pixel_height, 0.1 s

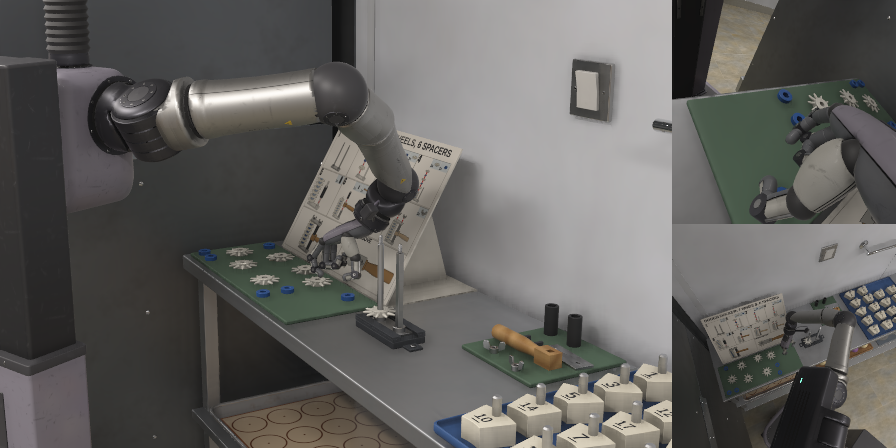R -7 543 1659, -12 96 -26, -85 4 53, 25, tips 14 13 91, 13 65 91, 5 36 61, -9 34 55. Base. Camera 593, 0 26 97, 100 0 0

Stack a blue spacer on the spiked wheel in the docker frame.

R294275042495499509500t500501500i500500500m500500500r500500500 B500500500
